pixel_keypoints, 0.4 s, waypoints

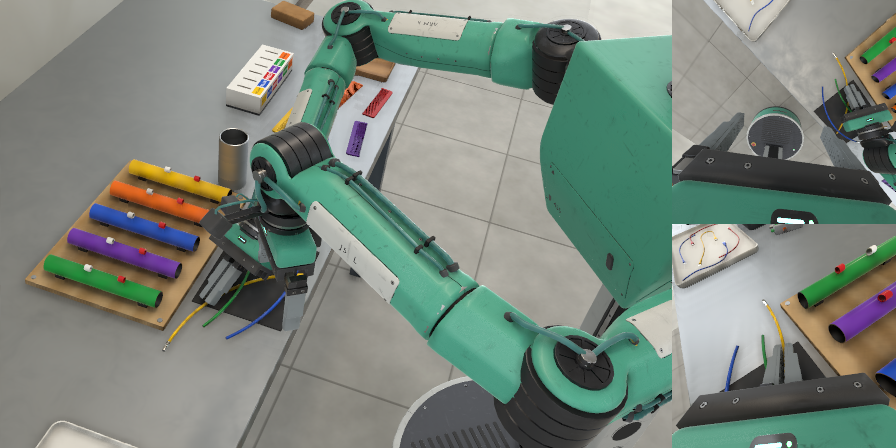R -208 118 1278, -59 81 -3, -73 -52 45, 4. L -75 81 1000, -12 73 68, -32 -67 67, 110. Camera 994, 12 -73 -68

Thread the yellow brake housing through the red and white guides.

R417518500378610501371600499 L449490501429539501456648501
